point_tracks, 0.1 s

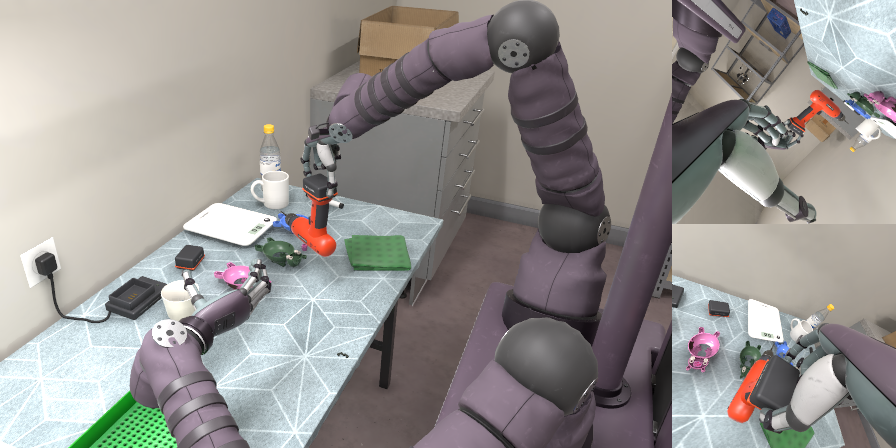R -34 -87 1276, -1 87 49, -57 -41 71, 40, tips 16 4 140, 16 80 141, 6 38 65, -9 37 57, -23 36 52. L -209 93 1041, -24 -62 75, -95 0 -30, 102, tips 15 17 139, 21 -100 141, 4 -100 140, -12 -101 136, -28 -103 121. Camera 1505, 2 -87 -50
0: (319.7, 132.6, 1.217)
1: (327.2, 188.8, 1.255)
2: (312.4, 179.1, 1.298)
3: (0.016, 0.004, 0.140)
4: (0.016, 0.080, 0.141)
5: (0.006, 0.038, 0.065)
6: (-0.009, 0.037, 0.057)
7: (-0.023, 0.036, 0.052)
10: (226.1, 323.9, 0.951)
11: (184.9, 275.0, 1.023)
12: (253.4, 273.3, 1.060)
13: (0.015, 0.017, 0.139)
14: (0.021, -0.100, 0.141)
15: (0.004, -0.100, 0.140)
16: (-0.012, -0.101, 0.136)
17: (-0.028, -0.103, 0.121)

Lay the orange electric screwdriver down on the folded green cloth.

0: (348.8, 127.2, 1.259)
1: (353.4, 180.3, 1.304)
2: (340.9, 173.5, 1.334)
3: (0.019, 0.043, 0.133)
4: (0.018, 0.040, 0.127)
5: (0.006, 0.037, 0.066)
6: (-0.009, 0.036, 0.057)
10: (224.5, 327.9, 0.940)
11: (183.1, 277.9, 1.011)
12: (252.4, 276.2, 1.048)
13: (0.015, 0.016, 0.139)
15: (0.004, -0.100, 0.141)
